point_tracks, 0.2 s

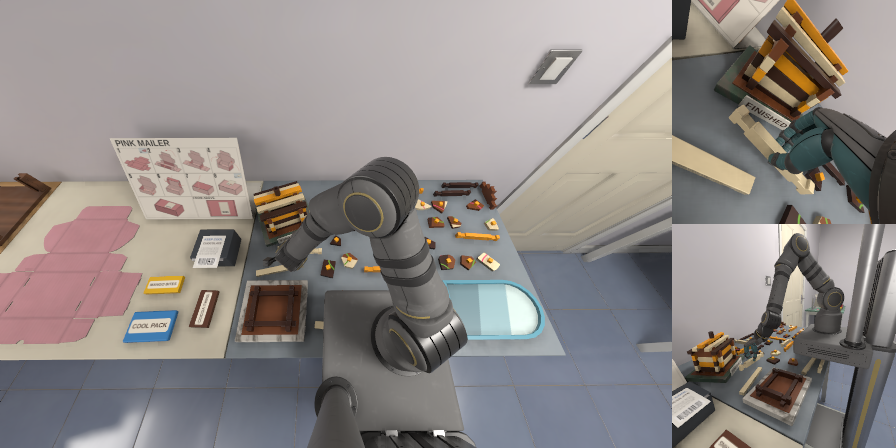R -124 84 759, -1 53 85, -2 -85 53, 10, tips 13 29 105, 18 51 105, 3 50 106. Base. Head 0 58. Camera 745, 0 -53 -85
0: (293.0, 230.2, 0.657)
1: (298.1, 251.9, 0.751)
2: (298.6, 244.0, 0.767)
3: (0.013, 0.029, 0.105)
4: (0.018, 0.051, 0.105)
5: (0.003, 0.050, 0.106)
base: (0.000, 0.000, 0.000)
head: (0.000, 1.014)

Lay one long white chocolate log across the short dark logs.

0: (281.6, 238.4, 0.608)
1: (288.7, 259.1, 0.705)
2: (289.3, 253.2, 0.715)
3: (0.013, 0.038, 0.102)
4: (0.018, 0.046, 0.103)
5: (0.004, 0.046, 0.105)
